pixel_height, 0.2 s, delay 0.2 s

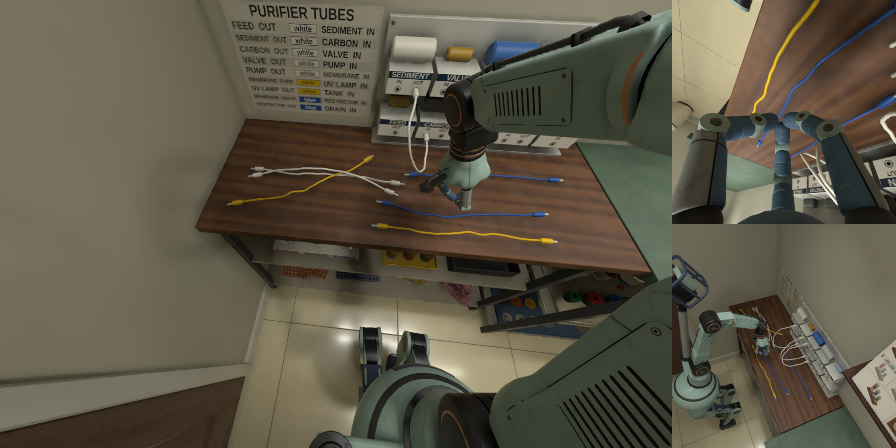R 291 446 329, 31 95 -2, 5 0 100, 4, tips 0 -15 138, 6 4 146, -6 1 145. Base. Head 6 60. Camera 565, 0 87 50, 100 0 0

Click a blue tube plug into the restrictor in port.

R456196119500500500496t500500500i497499499m502500499 B499439501 E500500
